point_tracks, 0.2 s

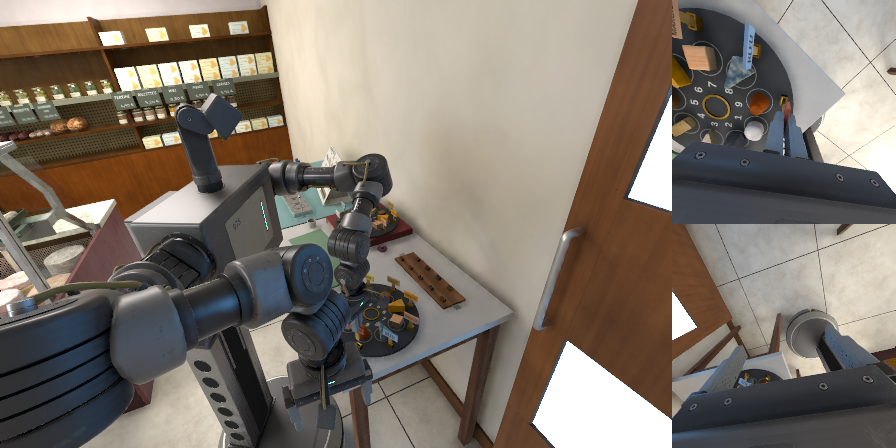R -6 311 517, 10 86 50, -95 23 -21, 110. L 60 297 883, 9 86 50, -66 43 -61, 4. Base. Camera 1667, -9 -86 -50
0: (323.5, 362.0, 0.457)
1: (367.3, 393.5, 0.531)
2: (294.2, 421.2, 0.503)
10: (353.3, 295.1, 0.823)
11: (353.3, 328.5, 0.876)
12: (358.4, 323.2, 0.891)
base: (0.000, 0.000, 0.000)

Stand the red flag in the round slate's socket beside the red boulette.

0: (323.7, 361.3, 0.458)
1: (367.4, 392.7, 0.532)
2: (294.4, 420.4, 0.504)
10: (353.5, 298.2, 0.831)
11: (353.5, 331.3, 0.883)
12: (358.5, 326.1, 0.898)
